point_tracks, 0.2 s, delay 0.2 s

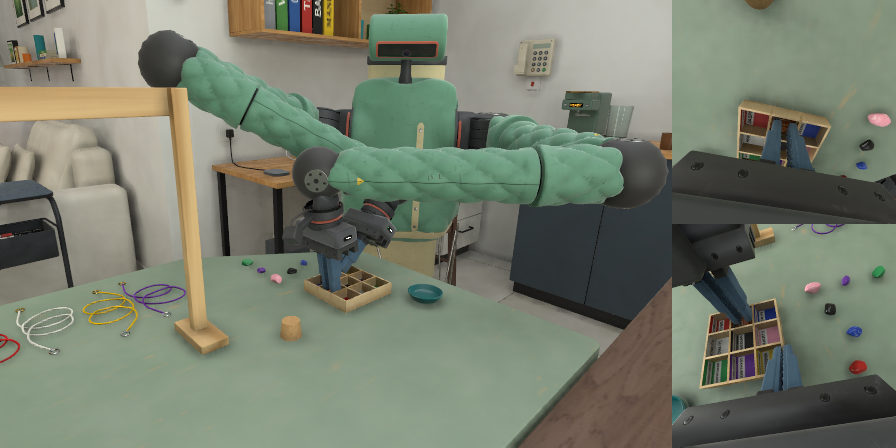R 13 85 897, -53 81 -24, -67 -23 71, 2. L -8 108 805, 9 92 39, -67 -23 71, 9. Camera 373, 1 -95 -30
0: (372.0, 217.0, 0.926)
1: (345.3, 266.4, 0.889)
2: (338.1, 263.2, 0.905)
10: (323.6, 221.9, 0.759)
11: (325.2, 279.8, 0.816)
12: (335.9, 285.0, 0.795)

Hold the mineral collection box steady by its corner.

0: (372.0, 217.2, 0.926)
1: (345.0, 266.5, 0.890)
2: (338.3, 263.5, 0.904)
10: (324.1, 225.4, 0.761)
11: (324.6, 282.4, 0.820)
12: (337.5, 288.8, 0.795)
